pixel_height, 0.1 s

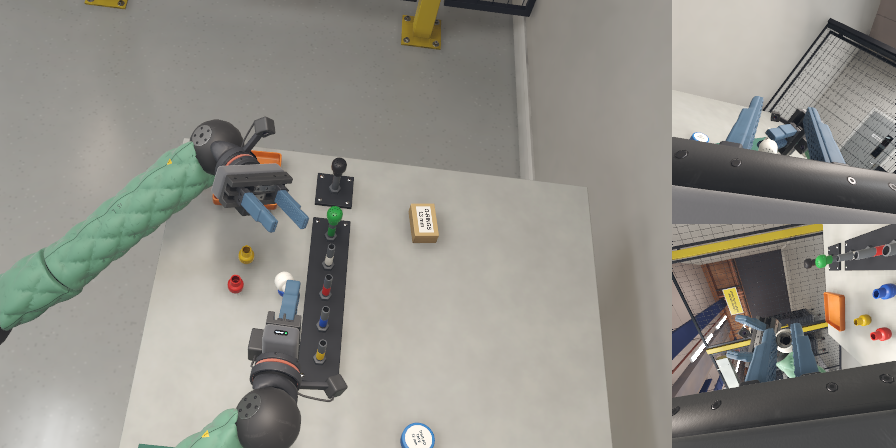R 52 1127 564, 14 16 98, 3 99 -17, 17. L 36 1065 651, 54 -27 -80, -81 -42 -40, 46. Camera 1350, 9 85 52, 99 -10 0

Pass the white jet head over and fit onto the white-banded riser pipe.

R293283241514507513483 L282221290494498499500
